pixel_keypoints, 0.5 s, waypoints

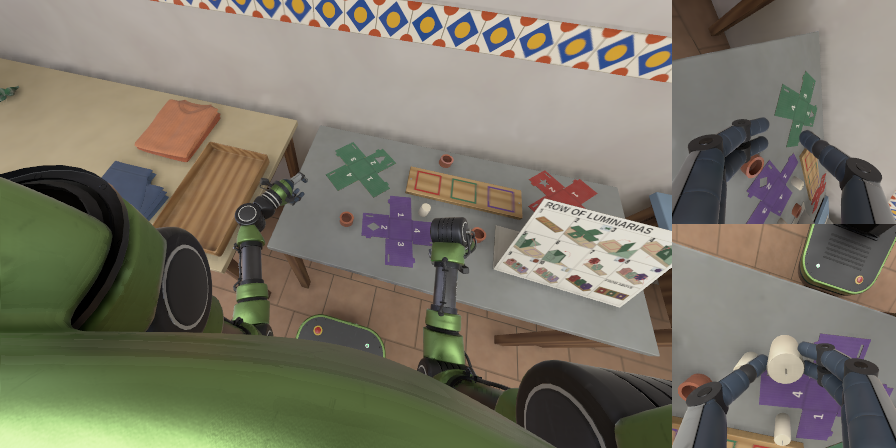R 356 113 833, 0 45 89, -99 10 -4, 31, tips 0 -24 145, 12 23 146, -12 24 147. L -122 -131 886, 41 -28 87, 45 -76 -47, 33, tips 0 26 146, 12 -24 146, -12 -24 146. Base. Camera 908, 0 -45 -90

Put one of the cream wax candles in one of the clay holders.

R585502534579522533570528526t500509498i500495499m500493498 L444452500467436503462450497t500500500i500500500m500500500 B500499499
